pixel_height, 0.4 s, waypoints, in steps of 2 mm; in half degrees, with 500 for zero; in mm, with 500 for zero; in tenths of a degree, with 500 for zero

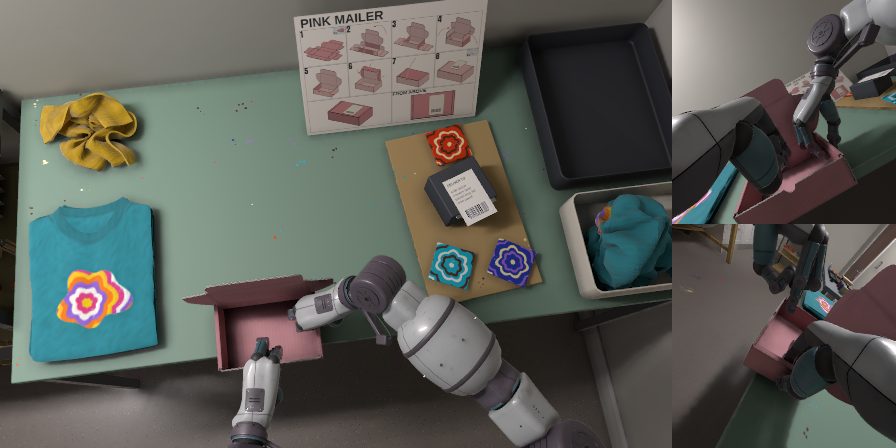R -38 1286 180, -1 100 0, -99 -1 -13, 4, tips 22 52 152, 29 76 153, 6 77 153. L -124 1210 105, 9 82 56, 3 56 -83, 0, tips 30 -55 100, 26 -60 154, 8 -54 93. Base. Camera 2106, 0 95 30, 100 0 0

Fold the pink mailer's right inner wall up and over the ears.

R319321410500500500496t502520492i500486495m500494498 L275352448t500500500i500500500m500501500 B500500500
